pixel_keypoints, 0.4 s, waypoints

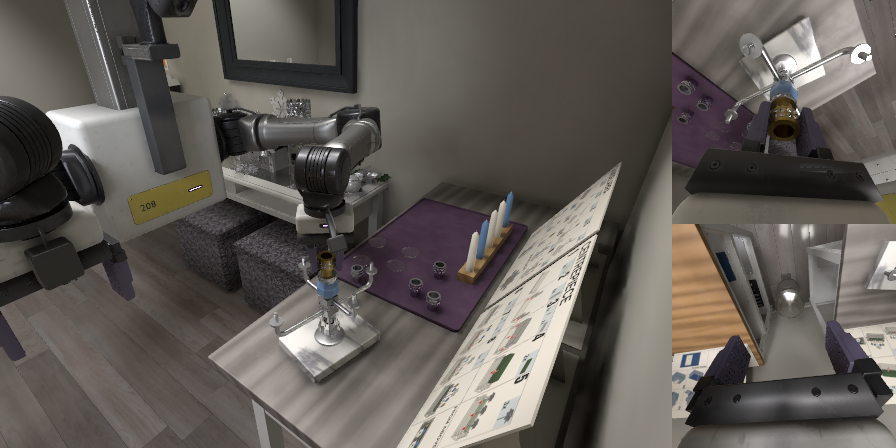R -276 90 389, 2 87 48, 62 -39 68, 94. L -17 65 676, 2 87 48, -100 3 -1, 33. Base. Camera 593, -2 -88 -48

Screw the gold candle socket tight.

R187473503169677503291586502 L488462501486548511494556490 B499500500
